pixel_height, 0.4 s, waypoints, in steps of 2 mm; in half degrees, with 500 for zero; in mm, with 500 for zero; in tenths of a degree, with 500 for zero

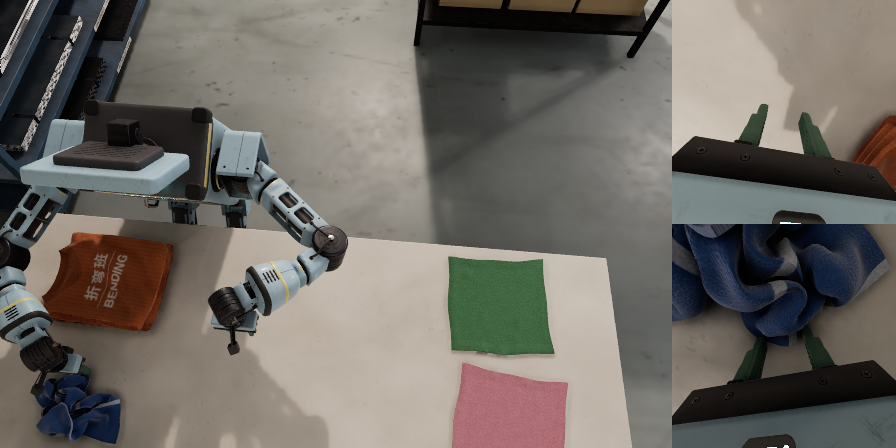R -810 1579 333, 0 100 0, -99 0 10, 51. L -297 1428 406, -1 100 -1, -99 -1 11, 44. Base. Camera 2418, -2 89 46, 100 3 0

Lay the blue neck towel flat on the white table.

R077369417 L241330495 B500500500
